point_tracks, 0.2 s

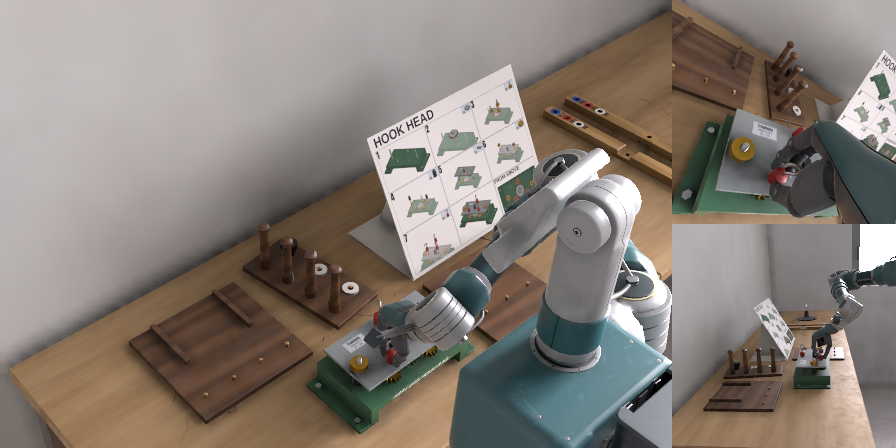R 96 218 1596, -5 73 68, -37 -65 67, 9, tips 14 32 124, 24 57 126, 6 54 125, -10 43 56, -22 42 51. Base. Camera 1300, 2 -76 -65
0: (398.5, 304.4, 1.515)
1: (395.2, 358.8, 1.586)
2: (388.2, 346.1, 1.606)
3: (0.014, 0.032, 0.124)
4: (0.024, 0.057, 0.126)
5: (0.006, 0.054, 0.125)
6: (-0.010, 0.043, 0.056)
7: (-0.022, 0.042, 0.051)
base: (0.000, 0.000, 0.000)

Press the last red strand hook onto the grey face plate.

0: (398.4, 306.7, 1.518)
1: (394.0, 358.9, 1.593)
2: (389.2, 350.1, 1.606)
3: (0.018, 0.052, 0.117)
4: (0.021, 0.044, 0.121)
5: (0.006, 0.048, 0.123)
6: (-0.011, 0.043, 0.056)
